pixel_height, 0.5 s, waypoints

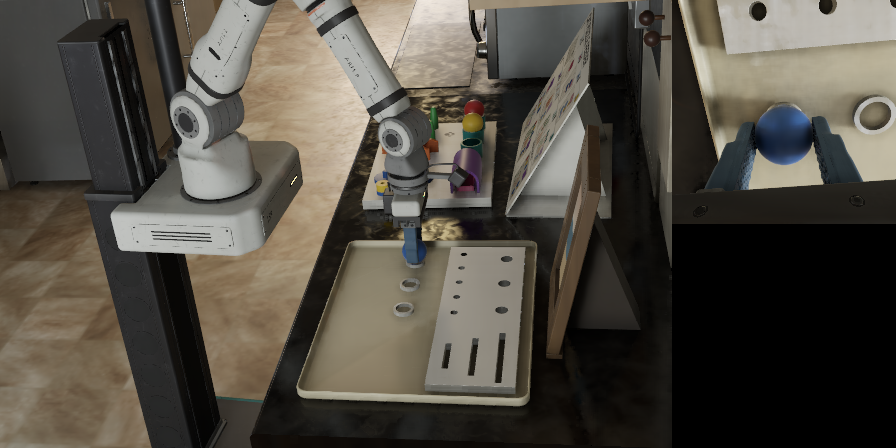R 35 904 1539, -1 100 0, -19 0 -98, 42. Base. Camera 939, -5 48 88, 99 11 0

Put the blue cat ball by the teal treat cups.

R421202095500500500491 B500500500
